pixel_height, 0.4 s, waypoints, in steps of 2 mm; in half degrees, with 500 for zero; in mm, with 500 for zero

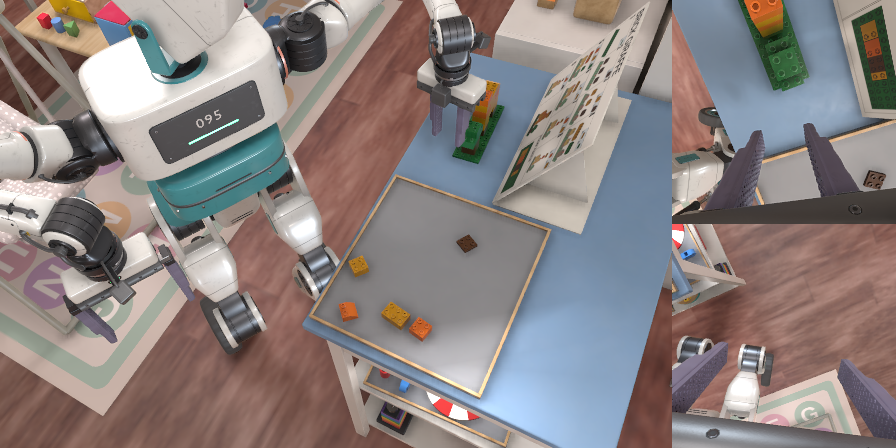R -405 839 415, 0 100 0, -86 0 -50, 128. L 135 946 854, 1 100 0, 77 -1 -63, 46. Camera 1829, -9 82 56, 99 11 0

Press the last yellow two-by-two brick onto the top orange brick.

R149312495 L409186427499525501500
